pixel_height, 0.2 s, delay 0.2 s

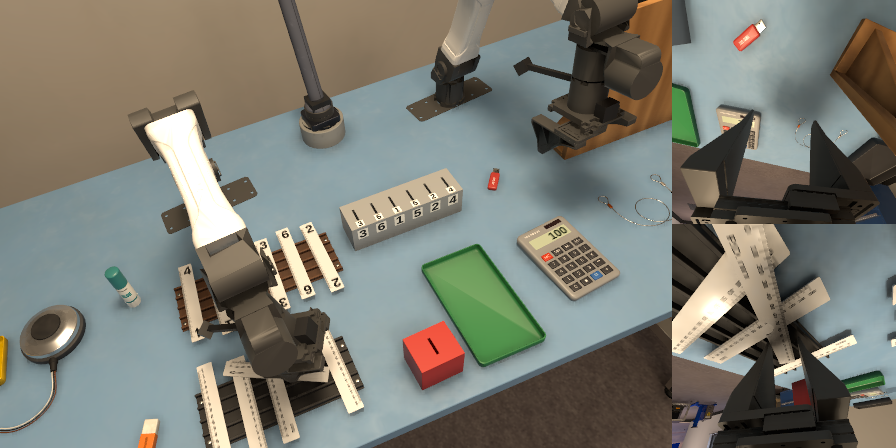R -169 759 374, 34 94 -2, 11 -1 99, 34. L 311 664 731, 2 99 -11, 89 3 45, 75. Camera 781, -10 75 65, 99 13 0

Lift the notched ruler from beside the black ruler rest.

R291367021500500500486
